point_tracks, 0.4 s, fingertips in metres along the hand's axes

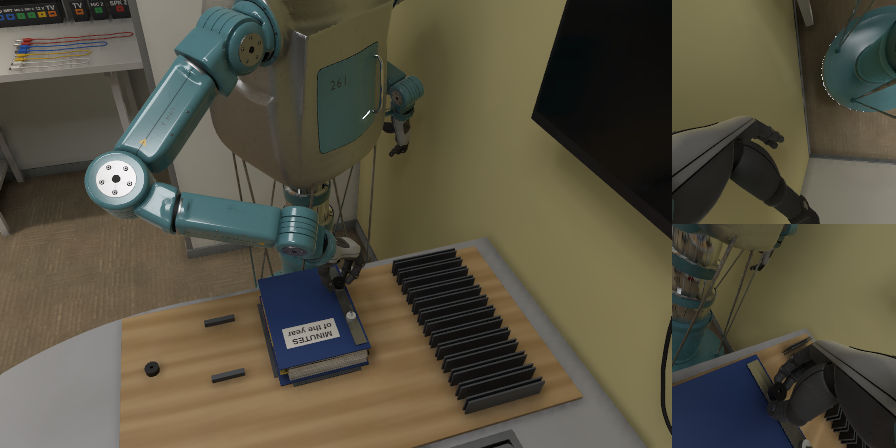R 5 112 1013, -2 76 65, 79 -39 48, 23, tips 13 27 124, 24 65 125, 6 65 124. L 136 -255 1522, -54 3 84, -64 -67 -39, 96, tips 15 12 123, 21 -106 124, 4 -106 125. Base. Camera 1592, 2 -75 -66
0: (339.4, 234.6, 0.935)
1: (328.9, 284.4, 1.003)
2: (346.1, 274.8, 1.023)
3 thumb: (0.013, 0.027, 0.124)
4 index: (0.024, 0.065, 0.125)
5 middle: (0.006, 0.065, 0.124)
10: (407.2, 130.1, 1.421)
11: (368.7, 123.1, 1.499)
12: (392.1, 151.6, 1.544)
13 thumb: (0.015, 0.012, 0.123)
14 index: (0.021, -0.106, 0.124)
15 middle: (0.004, -0.106, 0.125)
base: (0.000, 0.000, 0.000)

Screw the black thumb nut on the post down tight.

0: (339.8, 234.7, 0.934)
1: (338.1, 287.7, 0.996)
2: (338.0, 270.9, 1.030)
3 thumb: (0.014, 0.026, 0.124)
4 index: (0.024, 0.067, 0.125)
5 middle: (0.006, 0.067, 0.124)
10: (407.1, 130.0, 1.421)
11: (368.7, 123.1, 1.500)
12: (392.1, 151.6, 1.544)
